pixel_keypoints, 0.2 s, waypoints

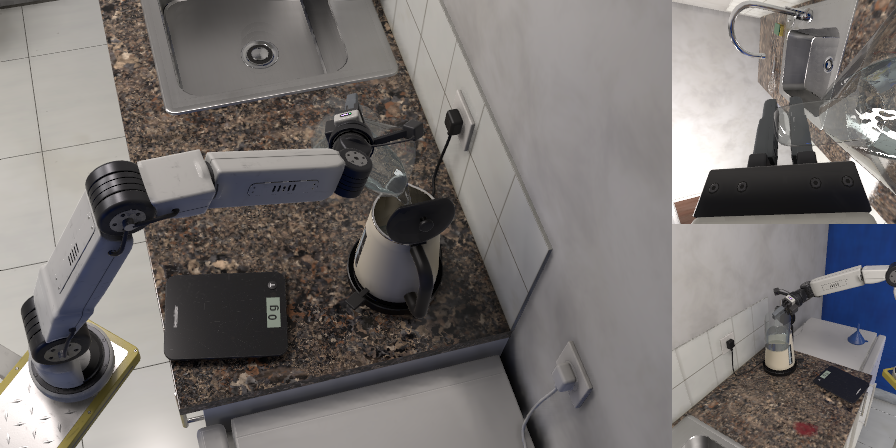R 29 -193 1554, 5 -62 78, 30 75 59, 10. Camera 1591, 5 -52 -85

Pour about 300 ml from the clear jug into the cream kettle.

R517388498517315498521330494
